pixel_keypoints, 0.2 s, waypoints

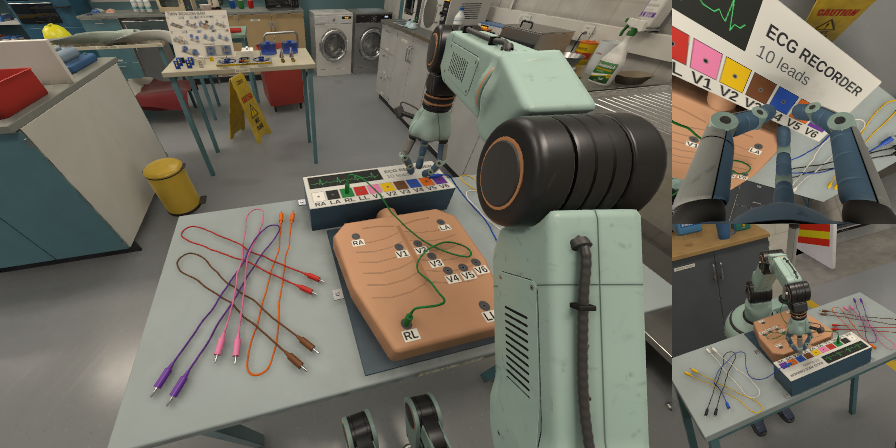R 211 -142 635, 0 70 71, 98 -16 16, 23, tips 0 -20 147, 17 10 146, -17 9 146. Base. Head -13 46. Camera 484, 0 -70 -72

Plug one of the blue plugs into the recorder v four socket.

R598342493578413495590411494t500503499i497498499m503499499 B500500500 E500500
